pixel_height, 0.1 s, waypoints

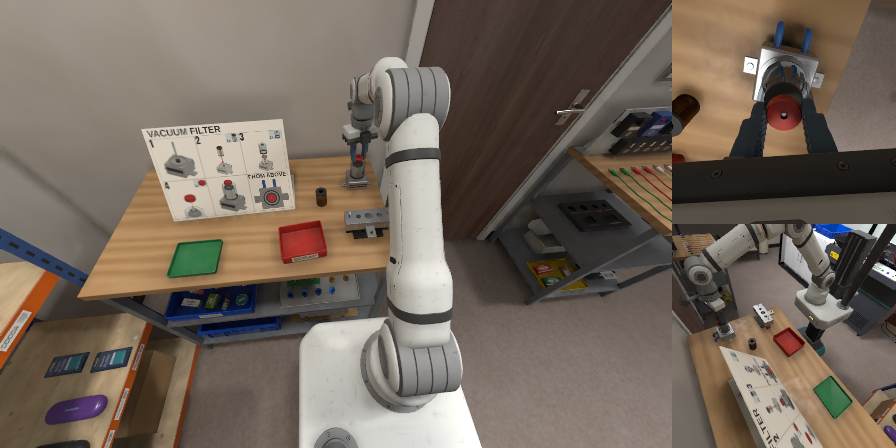R 80 528 712, 0 100 -1, 91 0 41, 31. Camera 657, 0 79 61, 100 0 0

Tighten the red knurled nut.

R357156130501513499509
